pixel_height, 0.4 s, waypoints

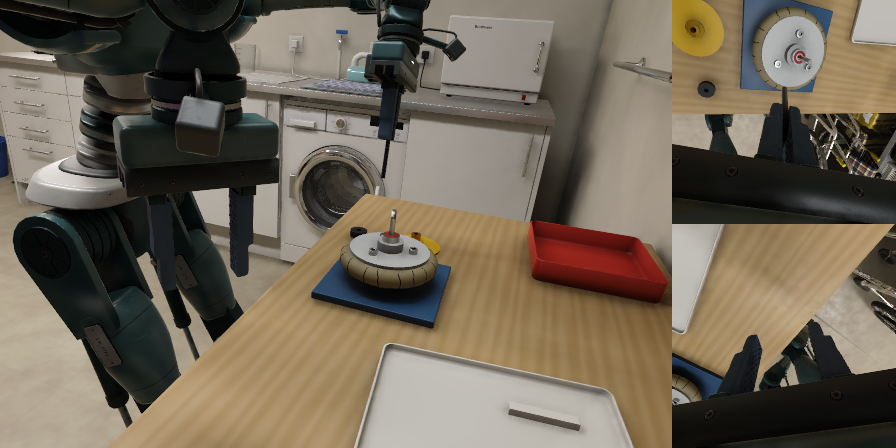R -97 189 348, -1 100 0, -87 -1 -49, 49. L 88 144 729, -7 95 -30, -39 -31 -87, 5. Base. Camera 371, 2 38 92, 100 -6 0

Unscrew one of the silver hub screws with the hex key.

R204264182500500500500 L391164185532542486495 B500500500
